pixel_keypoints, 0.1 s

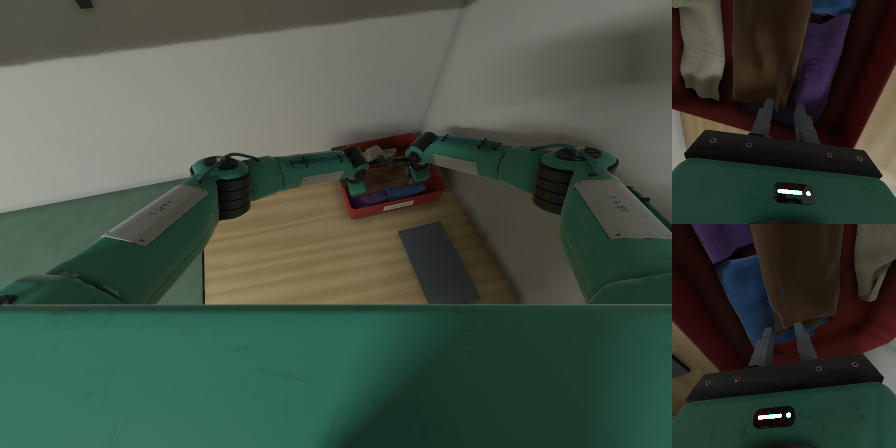R 273 -172 966, 7 22 97, -23 -94 23, 30. L 67 -126 942, 10 22 97, 24 94 -24, 30. Base. Head 0 60. Camera 815, 0 -50 -87

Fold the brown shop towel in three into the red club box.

R583402480577437480573418482 L518423480520454480517435482 B500500500 E500500
